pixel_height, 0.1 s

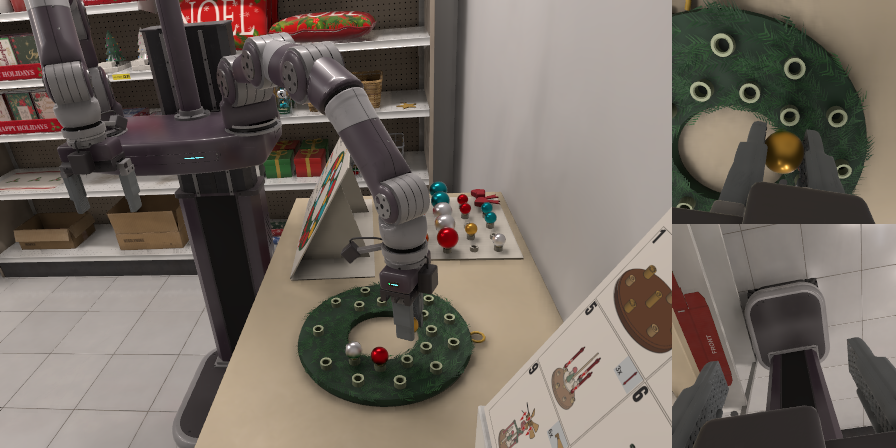R -458 355 830, 0 100 0, -100 0 9, 94. L 78 523 630, 3 100 -5, -49 -2 -87, 28. Base. Camera 616, -4 46 89, 100 8 0

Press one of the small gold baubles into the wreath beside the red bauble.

R108203261500500500500 L407332085499503500491
